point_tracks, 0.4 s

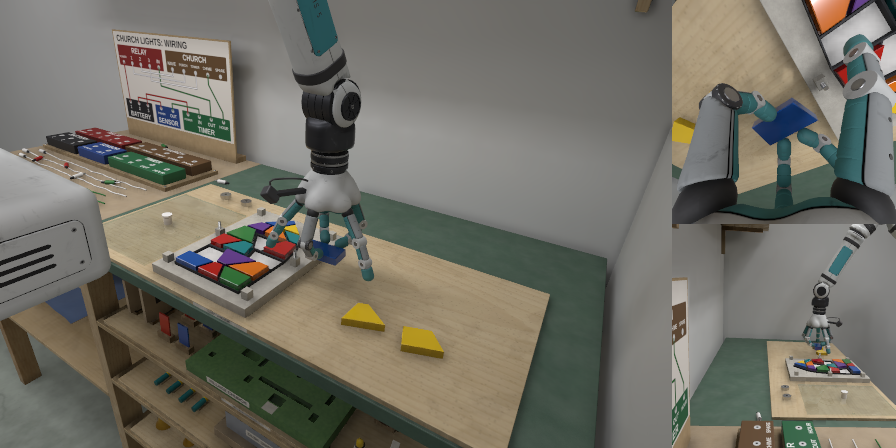R -17 46 721, -4 90 44, 49 -37 79, 35, tips 0 -27 133, 95 -31 142, 14 20 132, -14 20 133, -95 -31 142. Base. Camera 438, 5 -90 -44
0: (327.7, 184.9, 0.668)
1: (317.1, 256.2, 0.700)
2: (333.1, 243.1, 0.743)
3: (0.000, -0.027, 0.133)
4: (0.095, -0.031, 0.142)
5: (0.014, 0.020, 0.132)
6: (-0.014, 0.020, 0.133)
7: (-0.095, -0.031, 0.142)
base: (0.000, 0.000, 0.000)

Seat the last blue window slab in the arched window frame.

0: (267.4, 178.0, 0.697)
1: (262.0, 244.8, 0.735)
2: (276.3, 236.2, 0.766)
3: (0.000, -0.023, 0.130)
5: (0.015, 0.018, 0.131)
6: (-0.014, 0.016, 0.131)
7: (-0.095, -0.031, 0.143)
